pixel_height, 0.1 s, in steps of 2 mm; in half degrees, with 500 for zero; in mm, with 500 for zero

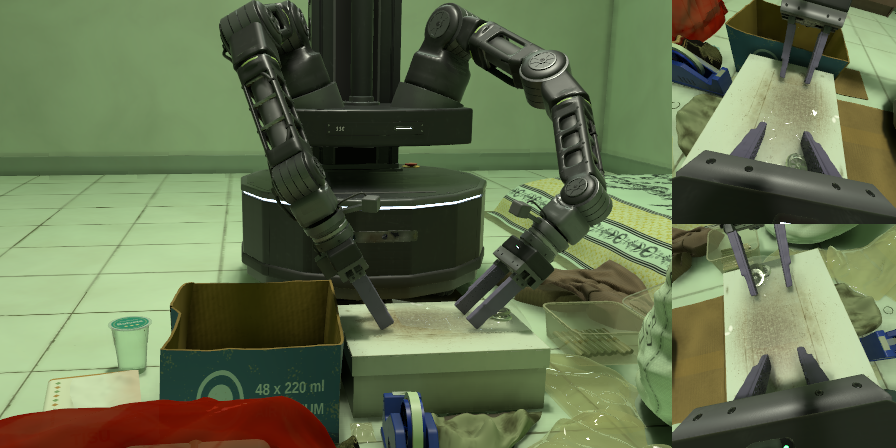R 76 393 1122, 51 86 6, 11 0 -99, 46. L 224 393 1137, -70 70 -8, -12 0 99, 59. Camera 511, 0 21 98, 100 -1 0

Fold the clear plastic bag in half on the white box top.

R380313059 L469312057500500499501
